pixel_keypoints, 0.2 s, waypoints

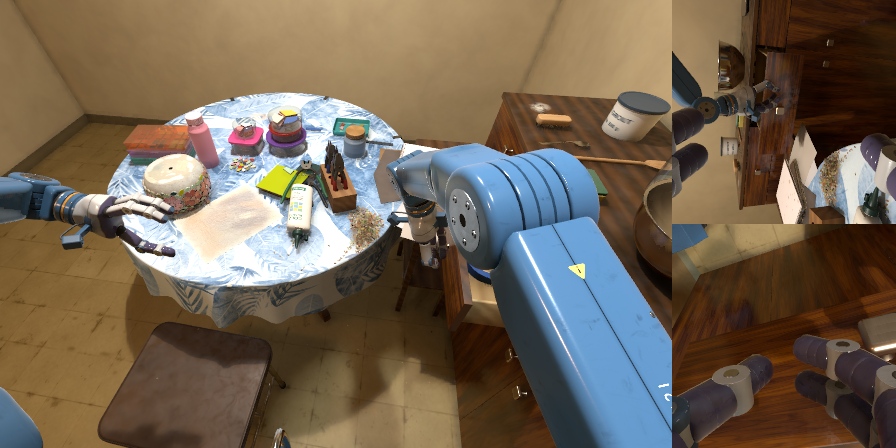R 230 77 730, 38 74 56, 41 -68 61, 12, tips 0 -15 145, 12 14 147, -12 14 146. L -320 18 595, 95 29 11, -28 67 69, 91, tips 0 55 146, 12 -54 147, -12 -54 147. Head 9 47. Camera 1510, 0 -67 -74

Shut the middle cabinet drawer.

R585496508596561505600543511t500499500i500500500m500500500 L263485500331542503326481497t500500500i500500500m500500500 E499500
